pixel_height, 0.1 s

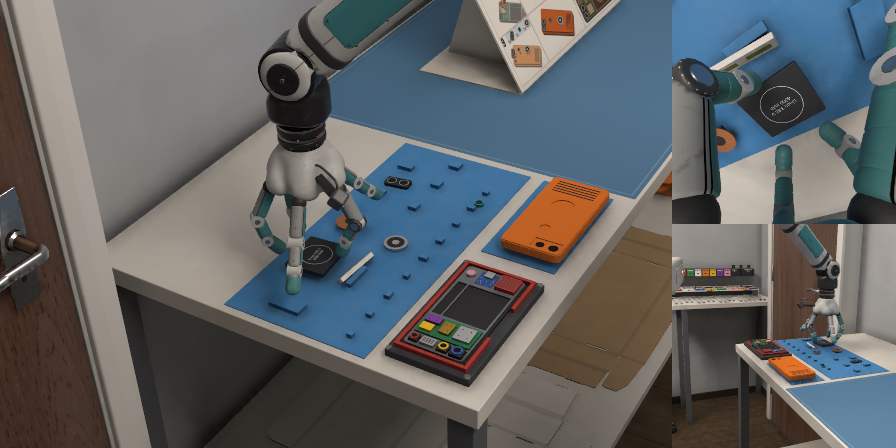R -83 837 1186, 1 100 0, -88 1 48, 69, tips 0 -43 146, 109 -35 133, 25 34 145, -25 34 146, -112 -37 130. Base. Camera 874, -4 57 82, 100 6 0

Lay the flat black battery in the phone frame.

R311239035500501500501t500500500i504499496m500500500r500500500l499499499 B500500500
